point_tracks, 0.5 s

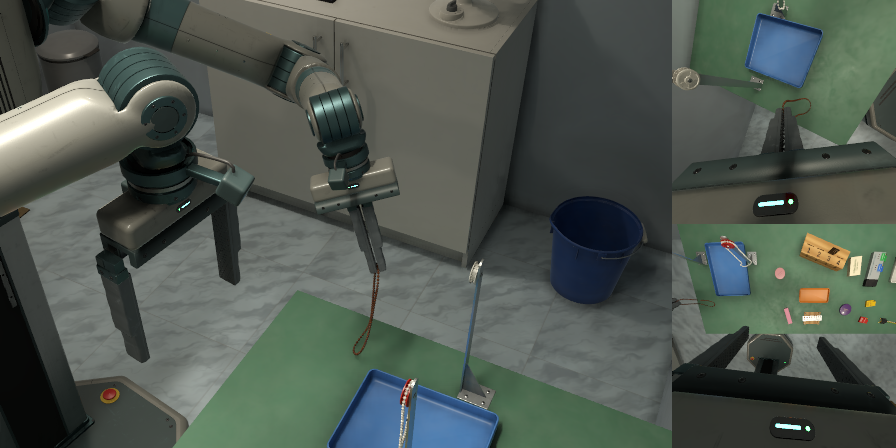R -161 90 839, 0 77 64, -59 52 -62, 128. L 65 62 1259, 26 85 45, -97 23 12, 3. Camera 1083, 0 -77 -64
0: (169.1, 220.9, 0.762)
1: (230.8, 268.4, 0.885)
2: (132.7, 349.8, 0.793)
10: (357.0, 196.6, 1.205)
11: (368.5, 263.2, 1.260)
12: (382.5, 259.9, 1.257)

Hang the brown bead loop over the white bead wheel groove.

0: (168.9, 221.0, 0.762)
1: (230.8, 268.5, 0.884)
2: (132.7, 350.0, 0.793)
10: (397.1, 169.8, 1.145)
11: (415.7, 244.6, 1.182)
12: (428.2, 242.2, 1.173)
